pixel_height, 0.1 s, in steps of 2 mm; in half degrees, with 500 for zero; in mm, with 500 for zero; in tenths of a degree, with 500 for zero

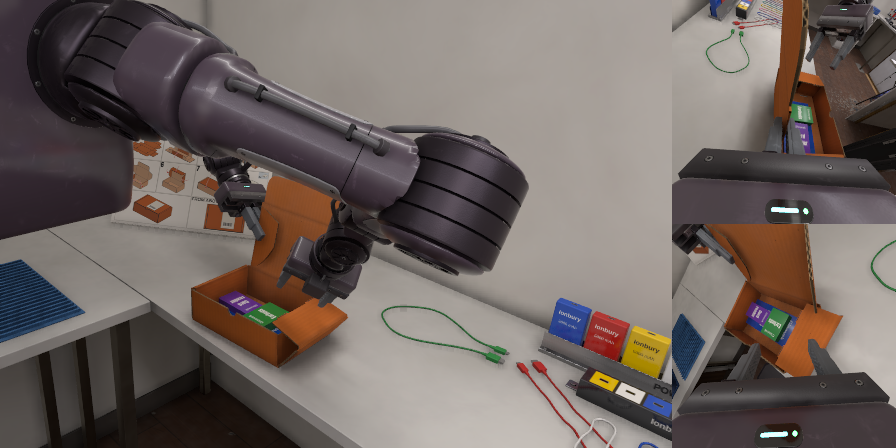R -20 450 818, -31 76 58, 92 39 -2, 68. L -119 442 1034, 52 56 -65, -65 -23 -72, 5. Base. Camera 1387, 3 37 93, 100 -8 0

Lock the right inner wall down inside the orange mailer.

R311296465502516509500 L261233472500500500495
